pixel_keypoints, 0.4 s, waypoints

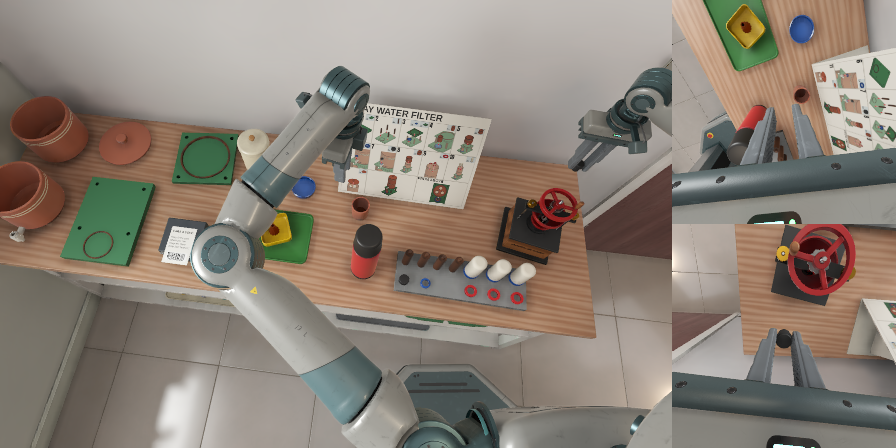R 605 -149 1040, 0 40 92, -97 -21 9, 22. L 15 -121 955, 0 40 92, 33 -87 38, 25. Base. Camera 1827, 0 -40 -92

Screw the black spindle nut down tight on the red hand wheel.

R770391423742431435737438427 L506374500509408500502432500 B500500500
